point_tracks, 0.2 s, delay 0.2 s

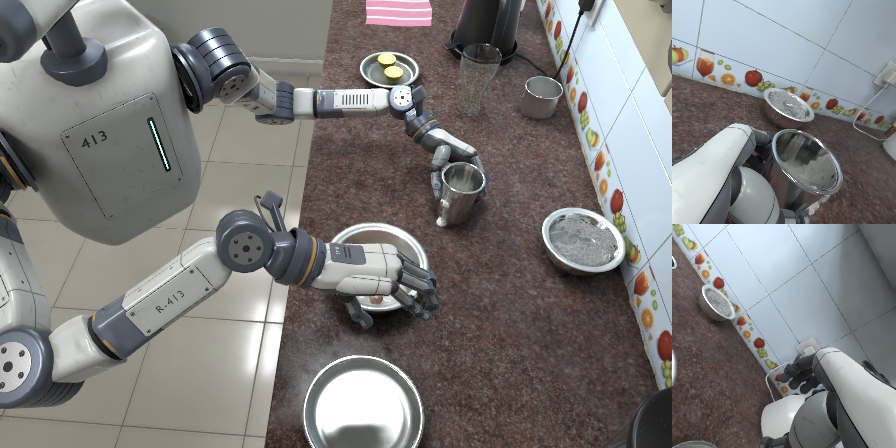R 74 107 660, 42 72 55, 90 -40 -18, 65, tips 15 7 124, 21 86 125, 4 87 126, -13 88 122, -26 84 111. L 237 -57 992, -1 98 -18, -100 -1 1, 57, tips 17 -10 125, 21 -82 125, 3 -82 125, -13 -80 121, -28 -76 109. Camera 804, 0 -62 -79
0: (355.4, 241.4, 0.594)
1: (362.9, 318.4, 0.667)
2: (423.4, 294.2, 0.653)
3: (0.015, 0.007, 0.124)
4: (0.021, 0.086, 0.125)
5: (0.004, 0.087, 0.126)
6: (-0.013, 0.088, 0.122)
7: (-0.026, 0.084, 0.111)
10: (455.7, 134.5, 1.013)
11: (437.6, 193.4, 0.992)
12: (477.5, 193.8, 0.991)
13: (0.017, -0.010, 0.125)
14: (0.021, -0.082, 0.125)
15: (0.003, -0.082, 0.125)
16: (-0.013, -0.080, 0.121)
17: (-0.028, -0.076, 0.109)

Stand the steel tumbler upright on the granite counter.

0: (355.7, 241.5, 0.594)
1: (363.1, 318.4, 0.668)
2: (423.6, 294.3, 0.653)
5: (0.004, 0.087, 0.125)
7: (-0.027, 0.087, 0.110)
10: (455.5, 135.6, 1.015)
11: (437.1, 194.4, 0.994)
12: (477.3, 194.9, 0.994)
13: (0.017, -0.008, 0.125)
14: (0.021, -0.084, 0.125)
15: (0.003, -0.084, 0.125)
16: (-0.013, -0.082, 0.121)
17: (-0.028, -0.078, 0.109)
